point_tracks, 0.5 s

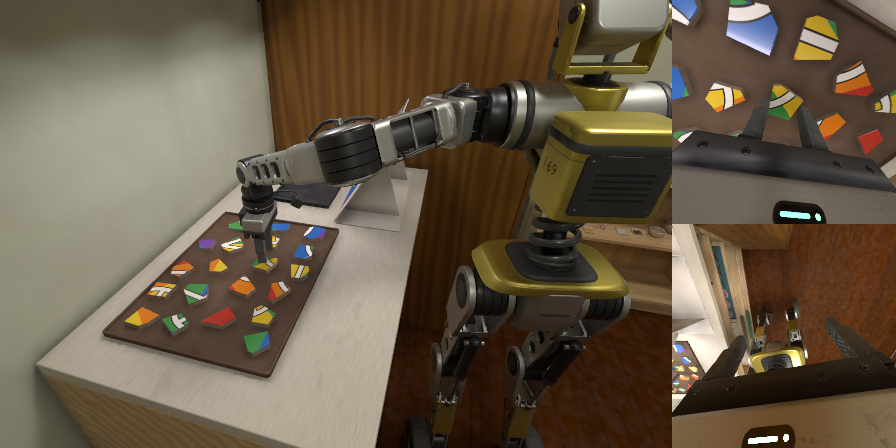R 594 -368 902, 0 84 54, 100 3 -5, 110. L -169 65 872, 0 84 54, -12 54 -83, 40. Base. Camera 1441, 0 -84 -54
0: (594.1, 18.5, 0.837)
1: (548.4, 73.8, 0.905)
2: (602.6, 74.3, 0.899)
10: (258.5, 206.9, 0.806)
11: (260.8, 258.1, 0.846)
12: (267.8, 243.0, 0.897)
base: (0.000, 0.000, 0.000)

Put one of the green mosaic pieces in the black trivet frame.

0: (594.0, 18.5, 0.837)
1: (548.3, 73.8, 0.905)
2: (602.5, 74.3, 0.899)
10: (258.4, 206.6, 0.804)
11: (259.4, 260.8, 0.835)
12: (268.8, 240.4, 0.903)
